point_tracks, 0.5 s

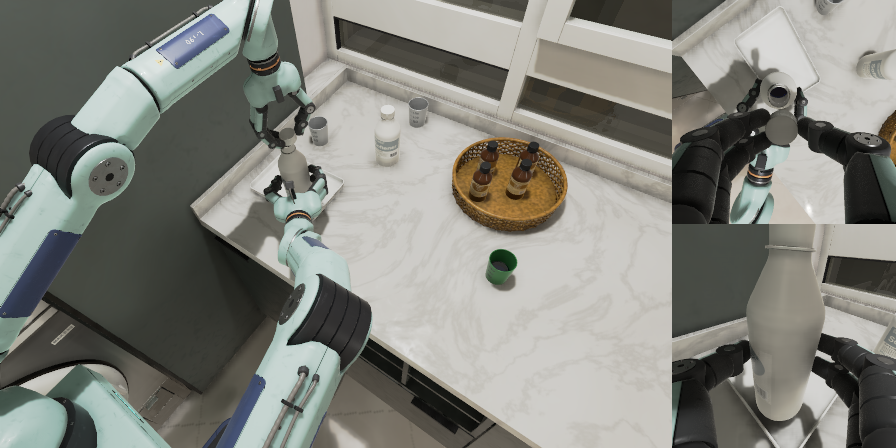R -104 -120 1081, -10 -62 77, 99 -17 0, 66, tips 0 -47 176, 15 43 178, -15 42 178. L -109 -206 929, 13 53 84, 89 -43 13, 28, tips 0 26 176, 15 -25 178, -15 -25 178. Camera 934, -10 -57 -82
0: (296.8, 204.1, 0.988)
1: (279.1, 180.1, 1.082)
2: (311.5, 174.4, 1.081)
3: (0.000, -0.047, 0.176)
4: (0.015, 0.043, 0.178)
5: (-0.015, 0.042, 0.178)
10: (272.9, 89.0, 0.828)
11: (296.4, 127.3, 0.932)
12: (277.0, 135.8, 0.926)
13: (0.000, 0.026, 0.176)
14: (0.015, -0.025, 0.178)
15: (-0.015, -0.025, 0.178)

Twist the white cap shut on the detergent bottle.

0: (298.5, 210.1, 1.009)
1: (283.3, 185.6, 1.102)
2: (309.8, 180.9, 1.102)
3: (0.000, -0.023, 0.171)
4: (0.015, 0.023, 0.174)
5: (-0.015, 0.023, 0.174)
10: (276.7, 99.8, 0.853)
11: (295.6, 138.1, 0.955)
12: (282.3, 143.8, 0.950)
13: (0.000, 0.018, 0.174)
14: (0.015, -0.018, 0.176)
15: (-0.015, -0.018, 0.176)
